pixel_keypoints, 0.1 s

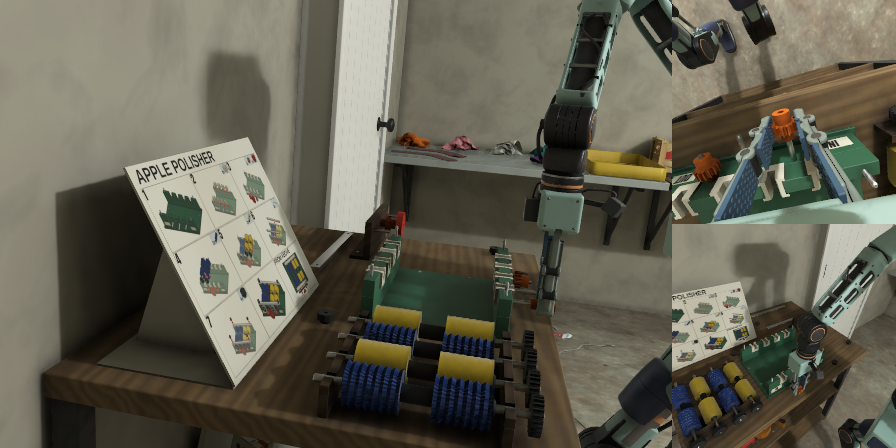R 341 122 1068, -6 97 23, -23 21 -95, 29. Base. Camera 400, 7 -97 -23

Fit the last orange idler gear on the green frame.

R711503501699603497701615505 B500500500
